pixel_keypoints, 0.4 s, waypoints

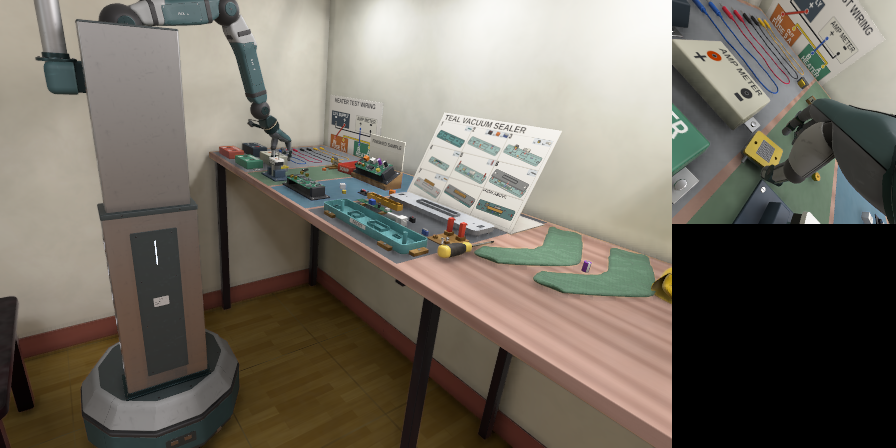R -231 -278 1728, -4 94 34, 73 -21 65, 39, tips 15 10 124, 15 84 125, 6 43 75. Base. Camera 428, 6 -93 -36

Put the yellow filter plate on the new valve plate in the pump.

R444366507440410509449408504t500505500i500495500m500500500 B500500500
